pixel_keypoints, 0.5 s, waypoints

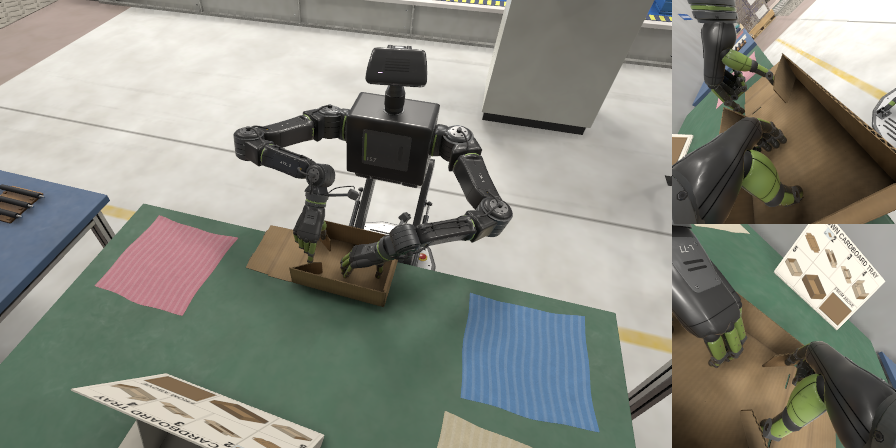R -59 76 1234, 1 68 73, -32 69 -65, 62, tips 18 -8 123, 15 96 126, 6 44 74, -10 40 66, -22 39 59. L 81 137 1233, 1 68 73, 95 23 -23, 67, tips 15 -5 124, 21 -87 125, 4 -87 124, -13 -89 122, -27 -90 109. Base. Camera 1014, -2 -68 -73

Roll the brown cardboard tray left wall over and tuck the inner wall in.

R477495500484521502473555498t500499500i501502500m500500500r500500499l500500500 L528534509540577509514568508t500498500i500500501m500500501r500500500l500499500
